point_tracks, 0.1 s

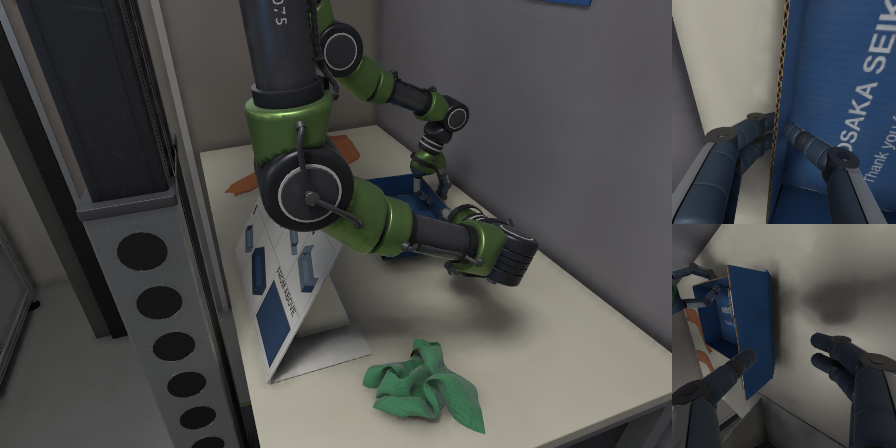R 228 46 884, -3 29 96, 26 93 -28, 56, tips 0 -37 145, 12 35 147, -12 36 146. L 262 -66 1178, 25 80 54, -94 32 -5, 0, tips 0 6 146, 12 -8 146, -12 -8 147. Base. Camera 625, -4 -85 -53
0: (466.3, 228.9, 0.770)
1: (441.6, 228.3, 0.895)
2: (453.9, 263.5, 0.874)
3: (0.000, -0.037, 0.145)
4: (0.012, 0.035, 0.147)
5: (-0.012, 0.036, 0.146)
10: (426.2, 159.4, 1.112)
11: (428.7, 199.8, 1.177)
12: (435.6, 197.5, 1.178)
13: (0.000, 0.006, 0.146)
14: (0.012, -0.008, 0.146)
15: (-0.012, -0.008, 0.147)
base: (0.000, 0.000, 0.000)

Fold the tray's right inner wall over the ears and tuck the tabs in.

0: (467.1, 229.3, 0.770)
1: (442.3, 228.7, 0.895)
2: (454.6, 263.9, 0.874)
3: (0.000, -0.038, 0.146)
4: (0.012, 0.036, 0.147)
10: (425.2, 161.6, 1.115)
11: (427.5, 201.9, 1.180)
12: (434.4, 199.5, 1.181)
13: (0.000, -0.006, 0.141)
14: (0.012, 0.006, 0.139)
15: (-0.012, 0.010, 0.138)
